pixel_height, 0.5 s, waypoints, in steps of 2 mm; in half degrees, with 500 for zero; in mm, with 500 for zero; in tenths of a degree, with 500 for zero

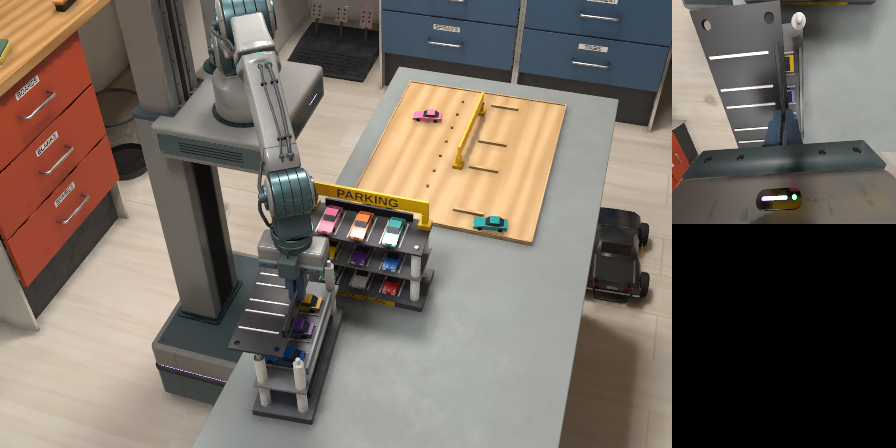R -109 1028 954, -2 100 0, 98 2 -22, 4. Base. Camera 2041, -3 67 74, 100 4 0

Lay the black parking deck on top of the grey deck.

R315296503499500498496 B500500500
